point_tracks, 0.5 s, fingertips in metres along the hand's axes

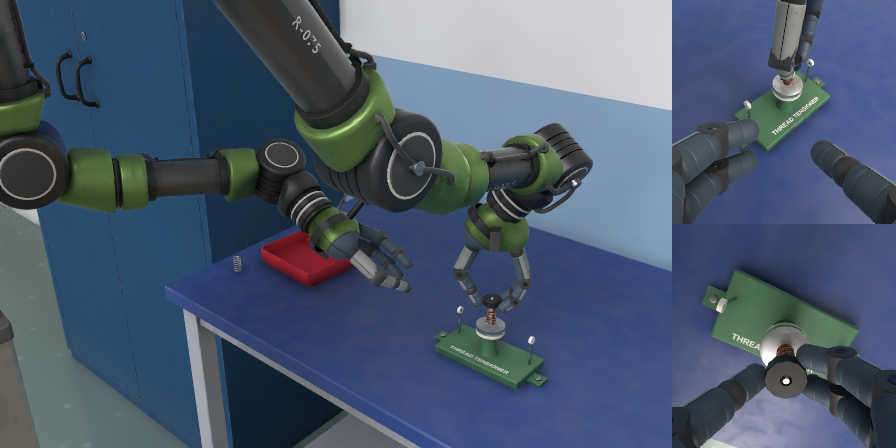R 231 110 1128, 3 90 44, 98 7 -21, 19, tips 0 -19 145, 12 17 146, -12 18 147. L 93 74 1116, 81 54 25, -1 44 -90, 34, tips 0 26 146, 12 -25 146, -12 -25 146. Base. Camera 708, -3 -90 -44
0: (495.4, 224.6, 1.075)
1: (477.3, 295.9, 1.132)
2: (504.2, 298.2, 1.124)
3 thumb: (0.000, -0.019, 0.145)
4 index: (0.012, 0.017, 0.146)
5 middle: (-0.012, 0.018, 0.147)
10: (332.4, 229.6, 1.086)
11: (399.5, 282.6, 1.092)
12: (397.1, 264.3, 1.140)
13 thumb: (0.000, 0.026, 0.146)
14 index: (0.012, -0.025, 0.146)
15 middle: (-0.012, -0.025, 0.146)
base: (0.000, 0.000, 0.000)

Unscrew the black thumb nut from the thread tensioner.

0: (495.8, 224.3, 1.076)
1: (476.7, 291.1, 1.144)
2: (504.7, 302.8, 1.113)
3 thumb: (0.000, -0.024, 0.145)
4 index: (0.012, 0.023, 0.146)
5 middle: (-0.012, 0.022, 0.147)
13 thumb: (0.000, 0.026, 0.145)
